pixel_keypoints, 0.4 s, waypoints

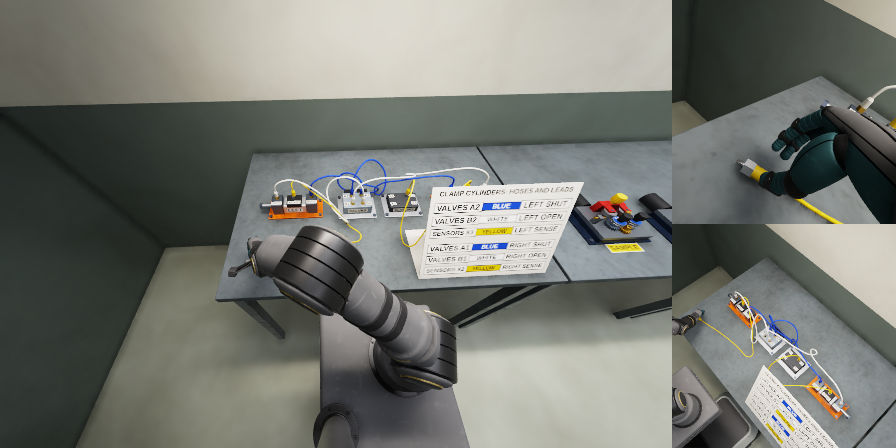R -272 103 732, -36 53 77, -26 -85 47, 25, tips 13 21 105, 20 58 106, 6 58 105. Base. Camera 1544, 0 -59 -81

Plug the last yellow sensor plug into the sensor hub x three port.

R420527536418563528417541533t500500500i500500500m501500500 B500500500
